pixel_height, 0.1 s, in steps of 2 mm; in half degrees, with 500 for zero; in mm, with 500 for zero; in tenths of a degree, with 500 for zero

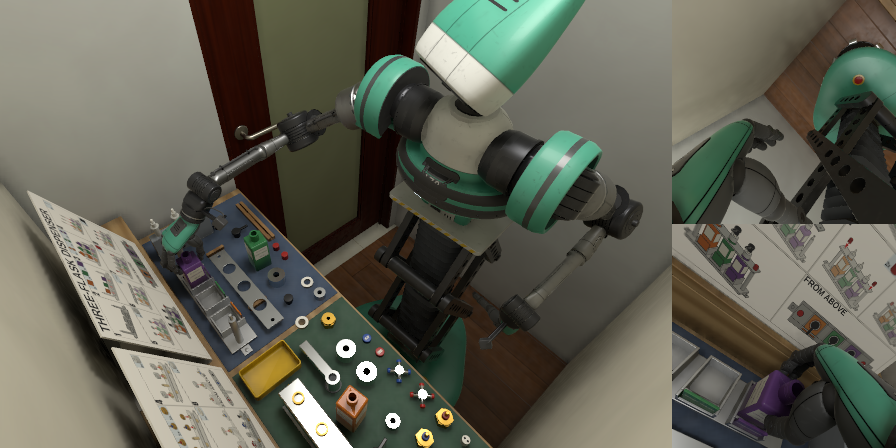R -385 883 633, 0 100 -1, -77 -1 -63, 45, tips 16 16 125, 24 75 125, 7 76 125, -10 43 55, -22 42 51. L 411 1012 568, -25 56 79, -64 -71 30, 96, tips 15 12 123, 21 -106 124, 4 -106 125, -13 -107 122, -28 -104 102. Base. Camera 1846, 0 76 66, 100 0 0

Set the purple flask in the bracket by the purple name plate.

R187262482500500500491t500502500i500499500m500499500r500500500l500500500 B500500500
